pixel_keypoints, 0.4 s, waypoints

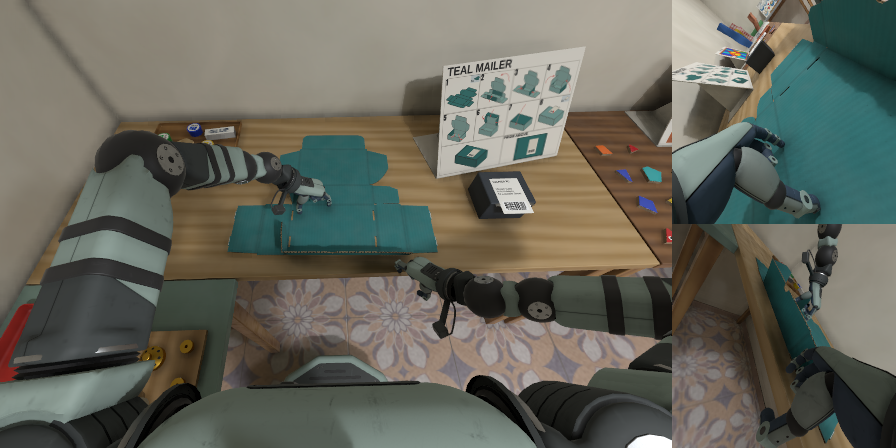R 174 138 655, -8 44 90, -62 -73 30, 36, tips 13 6 94, 13 73 96, 6 36 63, -8 34 55. L -59 -47 774, 1 53 85, -96 25 -15, 50, tips 13 4 104, 13 -80 105, 6 -37 62, -8 -34 55. Base. Head -1 58. Camera 643, 0 -53 -85

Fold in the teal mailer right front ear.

R589561503578596504563571501t500500500i500500500m500500500r500500500 L474437519468482517487475514t497494501i500497501m500500500r500500500 E500500
